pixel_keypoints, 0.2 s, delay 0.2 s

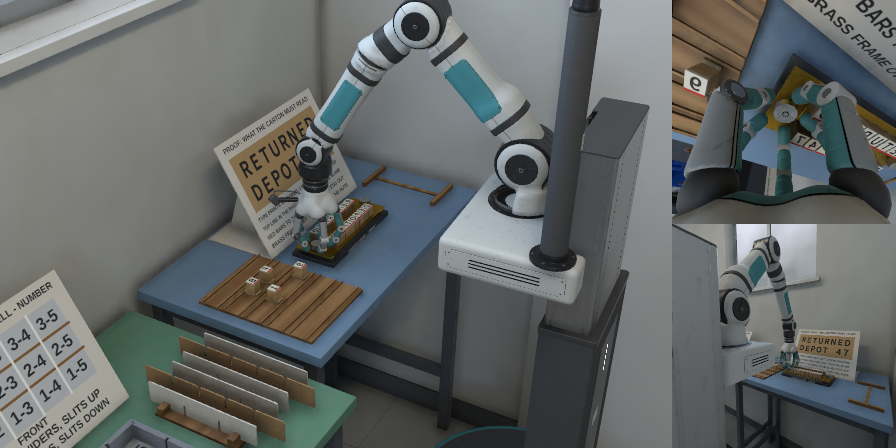R -45 43 2207, 1 86 51, 81 -31 50, 43, tips 0 -30 146, 27 -9 146, 17 24 147, -17 24 147, -28 -9 146. Base. Camera 1220, -1 -86 -51

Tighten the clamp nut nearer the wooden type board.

R479462501472532502489522500t500505500i494502500m497496500r504495500l505502500 B500500500
